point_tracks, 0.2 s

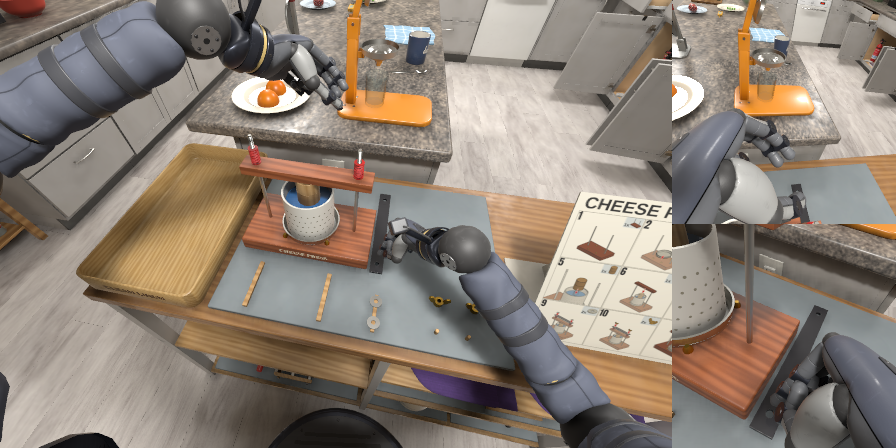R 103 63 641, -45 56 70, 8 -75 65, 0, tips 21 44 80, 18 47 124, 6 43 75, -10 40 66, -22 39 60. L 1 -212 473, 70 49 52, -7 77 -63, 34, tips 15 -23 124, 24 -71 125, 6 -72 126, -10 -41 66, -21 -39 59. Base. Head 2 51. Camera 597, 0 -63 -77
0: (416.4, 220.9, 0.557)
1: (381.6, 255.1, 0.634)
2: (381.4, 247.7, 0.647)
3: (0.021, 0.044, 0.080)
4: (0.018, 0.047, 0.124)
5: (0.006, 0.043, 0.075)
6: (-0.010, 0.040, 0.066)
7: (-0.022, 0.039, 0.060)
10: (276.7, 32.1, 0.410)
11: (334.7, 101.6, 0.456)
12: (336.8, 85.5, 0.490)
13: (0.015, -0.023, 0.124)
14: (0.024, -0.071, 0.125)
15: (0.006, -0.072, 0.126)
16: (-0.010, -0.041, 0.066)
17: (-0.021, -0.039, 0.059)
base: (0.000, 0.000, 0.000)
head: (0.038, 0.884)

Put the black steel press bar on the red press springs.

0: (414.2, 223.1, 0.561)
1: (380.2, 257.2, 0.638)
2: (380.0, 249.9, 0.651)
4: (0.017, 0.048, 0.124)
13: (0.015, -0.022, 0.124)
15: (0.006, -0.071, 0.126)
16: (-0.010, -0.041, 0.065)
head: (0.039, 0.883)
